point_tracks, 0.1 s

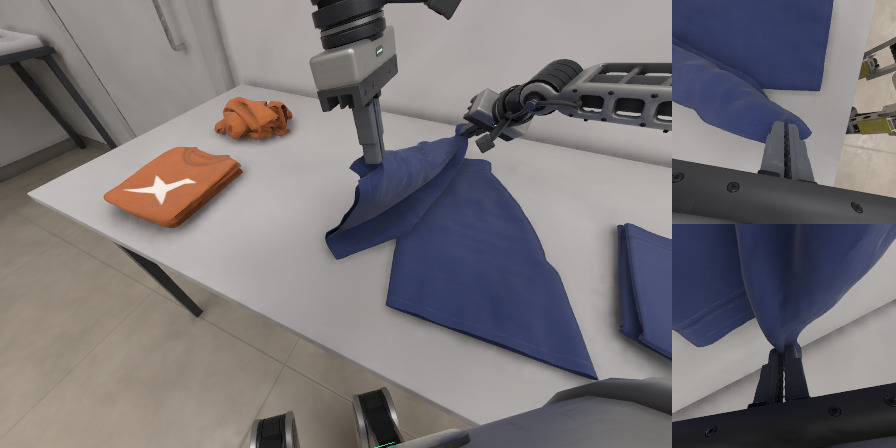R 317 -222 596, -9 -5 100, -91 -41 -10, 4. L 50 -94 322, 26 74 62, -45 66 -60, 3. Base. Head -12 48. Camera 1188, 0 -67 -74
0: (505.6, 110.5, 0.477)
1: (471.3, 133.0, 0.597)
2: (462.6, 128.4, 0.595)
10: (353.4, 39.7, 0.248)
11: (370.0, 155.0, 0.315)
12: (376.3, 146.4, 0.329)
base: (0.000, 0.000, 0.000)
head: (-0.208, 0.839)

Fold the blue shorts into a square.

0: (510.5, 120.5, 0.485)
1: (474.3, 140.3, 0.606)
2: (467.5, 136.4, 0.603)
10: (374.7, 45.9, 0.248)
11: (386.0, 159.4, 0.316)
12: (391.3, 151.1, 0.329)
